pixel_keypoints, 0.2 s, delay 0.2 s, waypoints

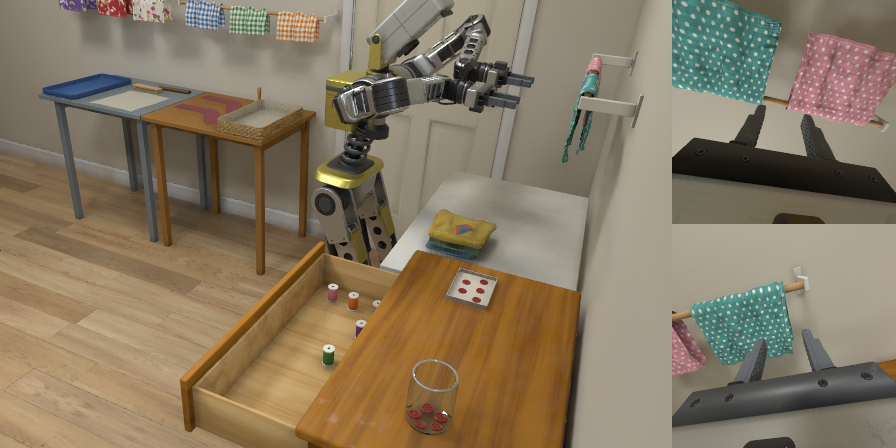R 483 -331 1538, 90 28 -34, -43 40 -81, 50. L 600 -442 1761, 90 27 -34, 42 -40 81, 50. Base. Camera 1644, 5 -88 -46

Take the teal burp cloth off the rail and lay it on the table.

R634283488681292488676301488 L654259490695266490692271490 B500500500
